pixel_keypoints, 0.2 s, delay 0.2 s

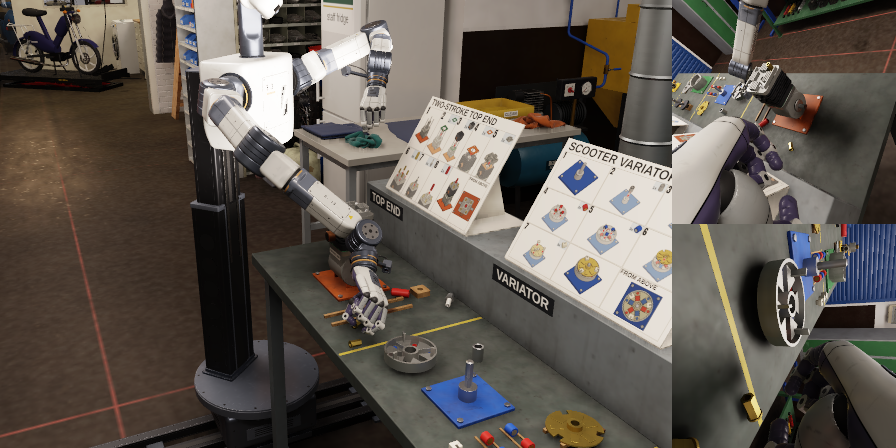R 44 236 1446, -49 86 -10, 63 28 -72, 14, tips 18 27 106, 17 67 107, 6 44 74, -10 40 66, -21 39 60. L 97 -279 1990, 1 93 37, 23 -36 91, 15, tips 17 -26 106, 17 -68 107, 6 -43 74, -10 -40 66, -22 -40 59. Base. Camera 787, -1 -93 -36

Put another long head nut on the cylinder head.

R545604507513669509525680505t500500500i500500500m500500500r500500500l500500500 L531303500t500500500i500500500m500500500r500500500l500500500 B500500500
